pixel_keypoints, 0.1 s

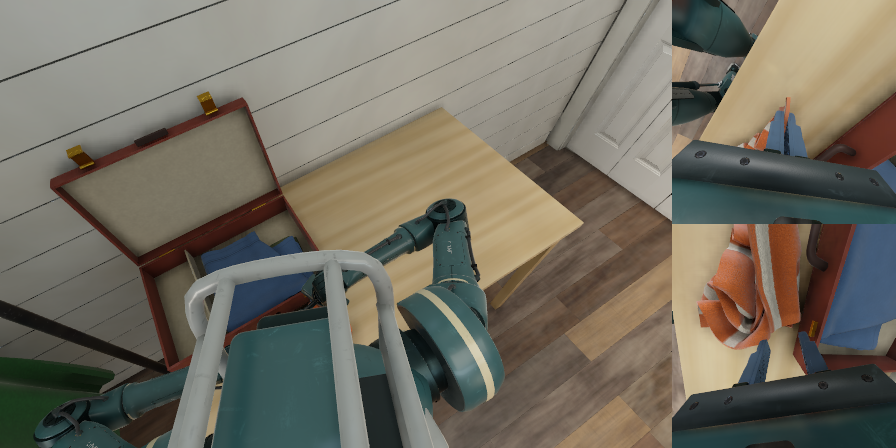R -39 213 929, -13 40 91, -81 -58 14, 41. L -186 393 877, 8 54 84, -82 -45 36, 3. Base. Camera 1006, -9 -54 -84

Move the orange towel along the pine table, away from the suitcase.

R494615494494633499478614493 L412717500424727498428733501 B500500500
